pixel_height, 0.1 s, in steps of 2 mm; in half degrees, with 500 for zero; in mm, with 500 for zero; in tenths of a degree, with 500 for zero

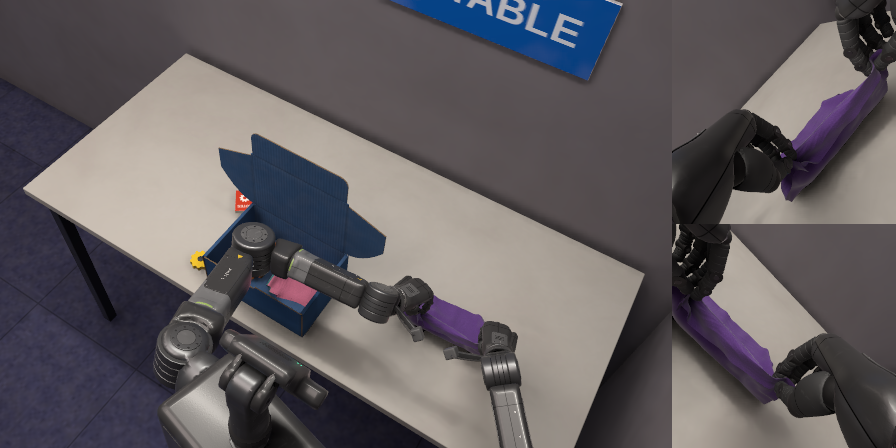R 402 1394 678, 5 98 17, 26 -17 95, 0, tips 16 49 121, 24 58 125, 5 56 125, -12 52 122, -28 54 109. L 253 1394 771, 13 98 11, -75 18 -64, 0, tips 16 -50 121, 24 -57 125, 3 -55 125, -13 -51 122, -27 -53 109. Base. Camera 2297, 3 81 59, 100 -4 0

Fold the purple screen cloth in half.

R476359440500500500500t503522488i496482493m500492497l500500500 L410322440500500500500t503479488i496518492m501507496r500500500l500500500 B500500500
